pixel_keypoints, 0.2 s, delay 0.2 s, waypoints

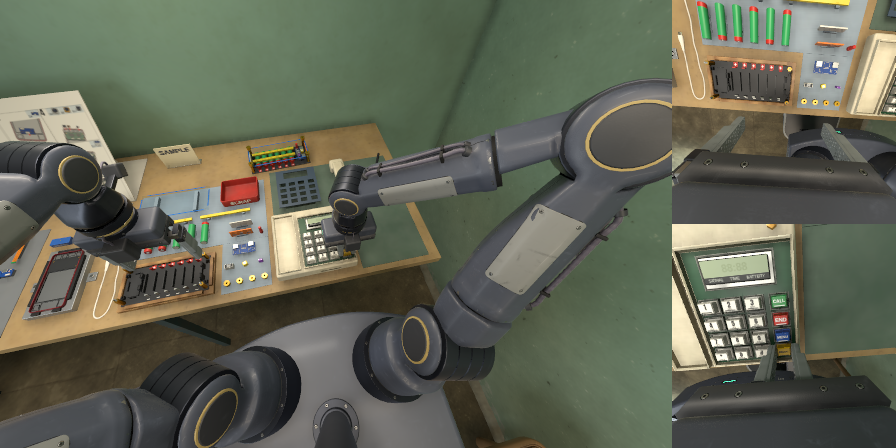R 27 63 617, 0 54 84, 98 -18 12, 20. L -326 64 468, 0 54 84, 98 -17 11, 110. Base. Head -12 57. Camera 607, 0 -54 -84

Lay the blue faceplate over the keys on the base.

R511484483501529486516524486 L281497500363539500291558500 B500500500
